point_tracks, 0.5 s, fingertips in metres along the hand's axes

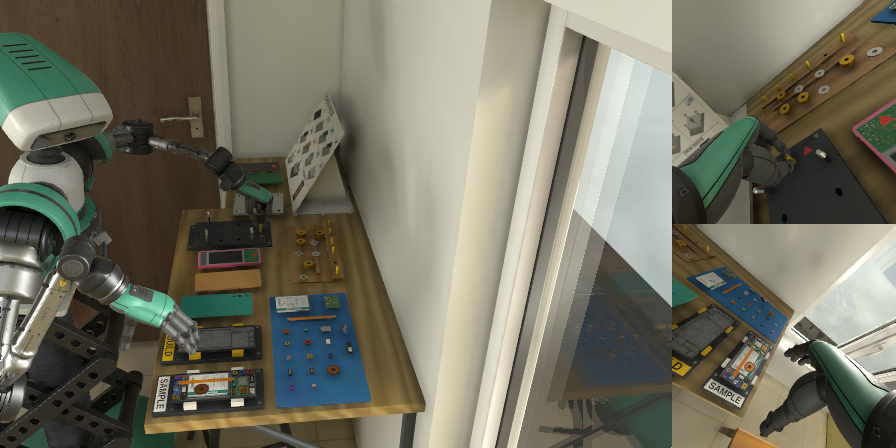R -317 212 1113, -2 87 48, 99 -5 13, 96, tips 15 -12 123, 21 106 124, 4 106 125, -13 107 122, -28 104 102. L -218 0 1796, -1 88 48, -99 6 -13, 0, tips 15 -39 124, 17 -56 125, 7 -45 62, -10 -43 56, -22 -42 51. Base. Camera 1761, 3 -87 -48
0: (149.6, 286.1, 1.054)
1: (124.1, 344.0, 1.105)
2: (190.8, 339.3, 1.120)
3 thumb: (0.015, -0.012, 0.123)
4 index: (0.021, 0.106, 0.124)
5 middle: (0.004, 0.106, 0.125)
6 ring: (-0.013, 0.107, 0.122)
7 little: (-0.028, 0.104, 0.102)
10: (257.6, 185.3, 1.739)
11: (256.0, 223.3, 1.795)
12: (263.0, 222.9, 1.797)
13 thumb: (0.015, -0.039, 0.124)
14 index: (0.017, -0.056, 0.125)
15 middle: (0.007, -0.045, 0.062)
16 ring: (-0.010, -0.043, 0.056)
17 little: (-0.022, -0.042, 0.051)
base: (0.000, 0.000, 0.000)

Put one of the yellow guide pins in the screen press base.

0: (150.0, 286.2, 1.055)
1: (124.4, 344.0, 1.105)
2: (191.1, 339.4, 1.121)
10: (257.5, 190.5, 1.746)
11: (255.8, 228.1, 1.802)
12: (262.8, 227.7, 1.805)
13 thumb: (0.018, -0.050, 0.121)
14 index: (0.018, -0.048, 0.122)
15 middle: (0.006, -0.045, 0.062)
16 ring: (-0.010, -0.043, 0.055)
17 little: (-0.021, -0.041, 0.051)
